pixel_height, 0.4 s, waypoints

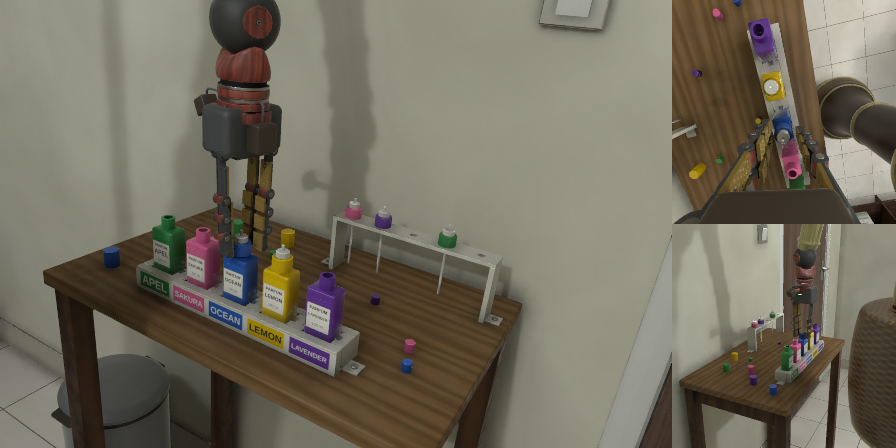R -103 305 676, 0 100 0, -66 0 -75, 36. Base. Camera 433, 3 38 93, 100 -9 0

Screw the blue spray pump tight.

R240236128500398500500
